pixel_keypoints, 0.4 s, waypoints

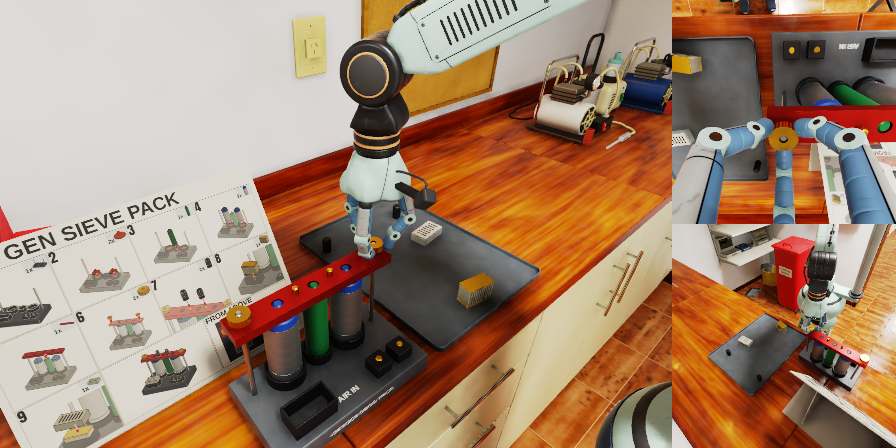R 56 27 629, 2 83 56, -99 9 -9, 23, tips 0 -20 147, 17 10 146, -17 10 147. Base. Camera 570, -2 -83 -55

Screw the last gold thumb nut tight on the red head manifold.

R539417498544532481529520514t500514494i484491492m516490491 B499500500
